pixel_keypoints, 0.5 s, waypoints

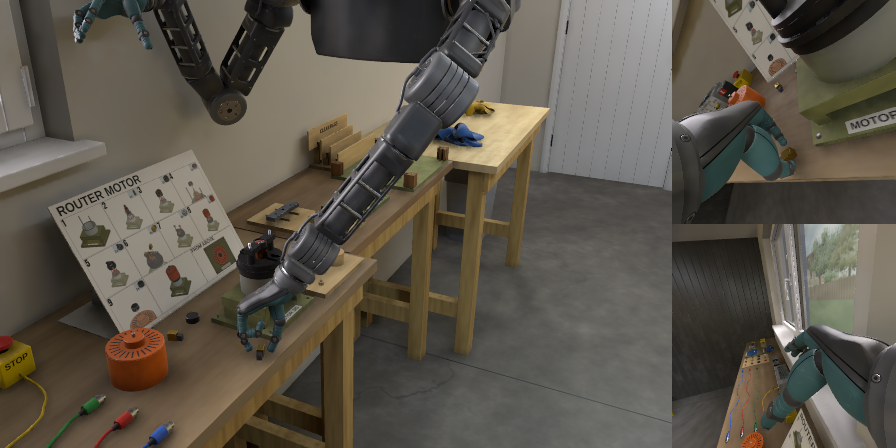R -411 -351 1177, 20 89 -40, -82 -7 -56, 96, tips 15 -12 123, 21 106 124, 4 106 125, -13 107 122. L -144 230 1195, -1 98 21, 100 2 -6, 15, tips 15 -26 124, 15 -68 125, 6 -43 75, -10 -40 66. Base. Camera 1548, -1 -92 -40

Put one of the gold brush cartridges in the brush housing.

R277150500 L423589501432679501417678500t501496500i500503500m500499500r500500500 B500500500
